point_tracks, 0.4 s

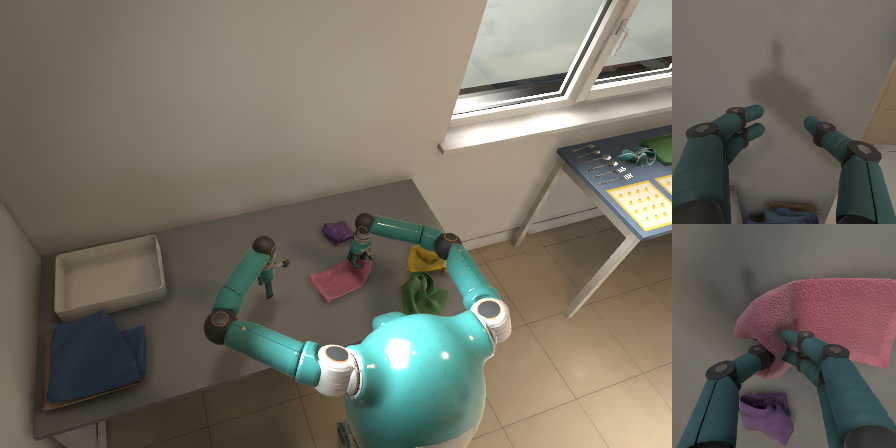R 85 149 1852, -7 65 75, -82 39 -42, 0, tips 0 -14 145, 12 4 147, -12 3 146. L -245 225 1655, -8 65 75, 33 73 -59, 44, tips 0 31 146, 12 -30 146, -12 -30 147. Base. Camera 1567, 7 -65 -76
0: (360.2, 242.0, 1.761)
1: (358.9, 260.0, 1.856)
2: (354.7, 262.2, 1.847)
3: (0.000, -0.014, 0.145)
4: (0.012, 0.004, 0.147)
5: (-0.012, 0.003, 0.146)
10: (264.1, 267.3, 1.564)
11: (267.5, 294.7, 1.636)
12: (263.0, 279.8, 1.674)
13: (0.000, 0.031, 0.146)
14: (0.012, -0.030, 0.146)
15: (-0.012, -0.030, 0.147)
base: (0.000, 0.000, 0.000)

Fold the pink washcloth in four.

0: (358.6, 242.4, 1.757)
1: (357.8, 260.1, 1.852)
2: (353.7, 262.3, 1.844)
3: (0.000, 0.017, 0.128)
4: (0.012, -0.019, 0.133)
5: (-0.012, -0.019, 0.133)
10: (264.1, 267.4, 1.565)
11: (267.5, 294.8, 1.636)
12: (263.0, 279.9, 1.674)
13: (0.000, 0.031, 0.145)
